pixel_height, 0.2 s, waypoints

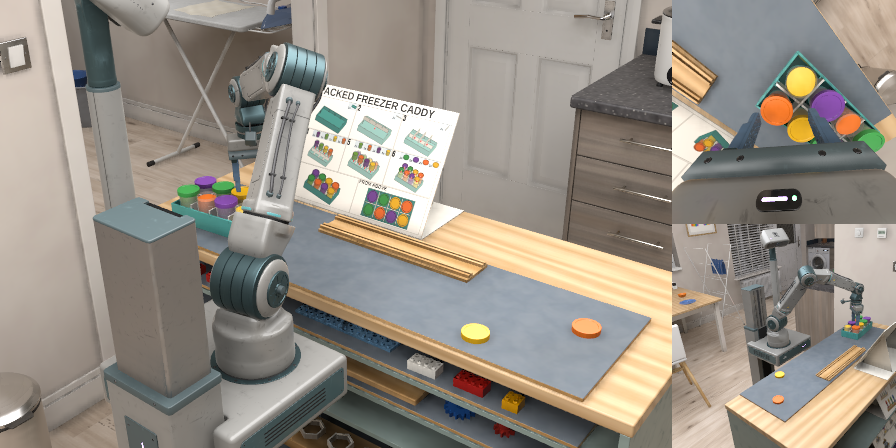R -205 790 1811, 1 100 0, -98 1 -17, 69. Base. Camera 910, -1 44 90, 100 2 0

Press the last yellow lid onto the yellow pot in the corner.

R271192117499500500500 B500500500
